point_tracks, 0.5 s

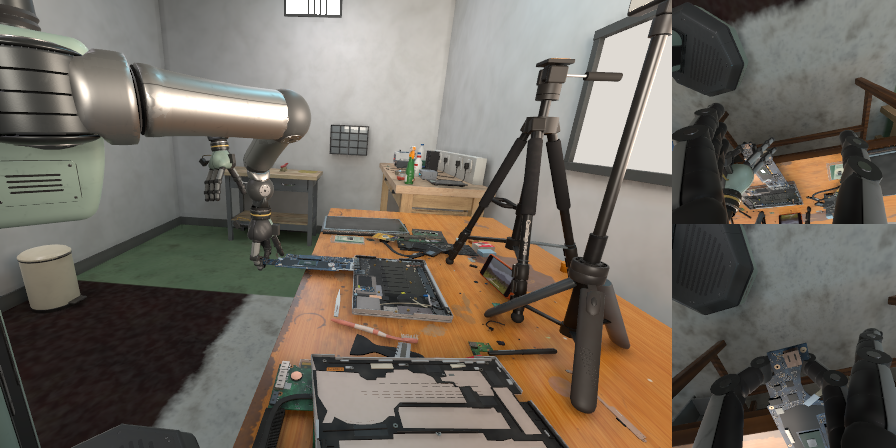R -227 122 935, -4 96 28, 26 -26 93, 2, tips 0 -12 144, 23 90 139, 0 8 146, -23 92 138. L -379 -109 1072, 11 97 21, 41 -24 88, 126, tips 0 76 145, 23 -74 147, 0 -74 147, -23 -74 147. Camera 1148, 5 -96 -28
0: (260.3, 225.5, 0.902)
1: (259.6, 264.1, 0.925)
2: (263.0, 261.4, 0.945)
3: (0.000, -0.012, 0.144)
4: (0.023, 0.090, 0.139)
5: (0.000, 0.008, 0.146)
6: (-0.023, 0.092, 0.138)
10: (221.1, 157.6, 1.046)
11: (241.6, 189.3, 1.136)
12: (211.5, 195.5, 1.008)
13: (0.000, 0.076, 0.145)
14: (0.023, -0.074, 0.147)
15: (0.000, -0.074, 0.147)
16: (-0.023, -0.074, 0.147)

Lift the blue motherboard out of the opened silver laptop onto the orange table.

0: (260.5, 233.8, 0.909)
1: (260.0, 271.8, 0.933)
2: (263.2, 269.1, 0.952)
3: (0.000, -0.010, 0.144)
4: (0.023, 0.095, 0.135)
5: (0.000, 0.005, 0.145)
6: (-0.023, 0.095, 0.136)
10: (221.1, 157.5, 1.046)
11: (241.5, 189.2, 1.136)
12: (211.5, 195.5, 1.008)
